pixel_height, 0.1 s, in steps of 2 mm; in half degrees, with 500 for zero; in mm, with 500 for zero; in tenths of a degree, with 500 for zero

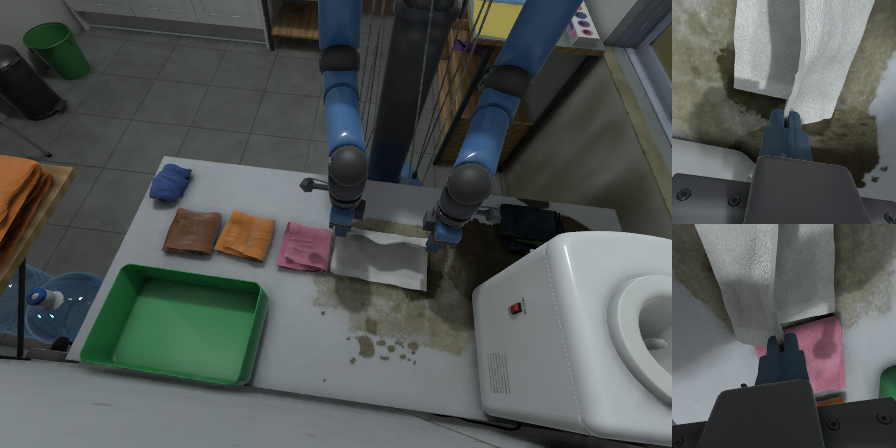R 28 686 335, -2 99 -11, -18 -12 -98, 3. L 248 685 294, -2 99 -13, 18 13 98, 3. Base. Camera 1540, 2 89 46, 100 -2 0

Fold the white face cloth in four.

R338241417498500500497 L429257418499500500497 B500500500
